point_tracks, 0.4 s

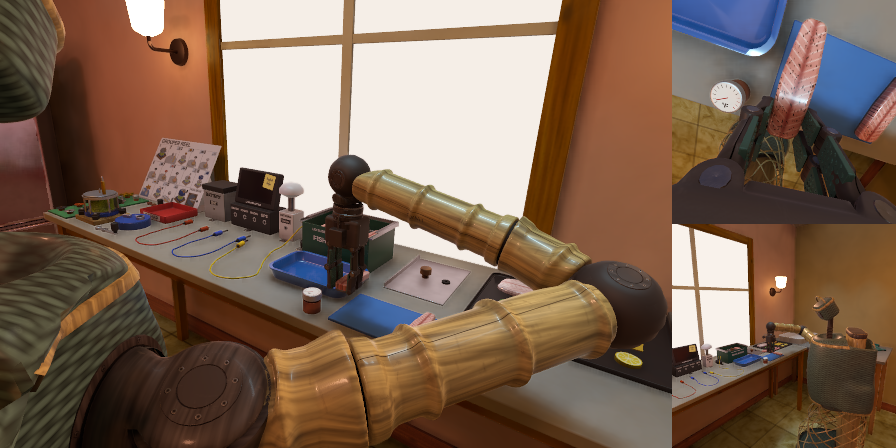R 19 123 879, -4 95 31, 85 19 -48, 36. Camera 1335, 3 -95 -31
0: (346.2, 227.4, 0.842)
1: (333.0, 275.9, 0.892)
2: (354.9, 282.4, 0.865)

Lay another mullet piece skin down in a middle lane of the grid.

0: (348.5, 190.1, 0.879)
1: (336.0, 238.7, 0.929)
2: (356.4, 243.8, 0.902)
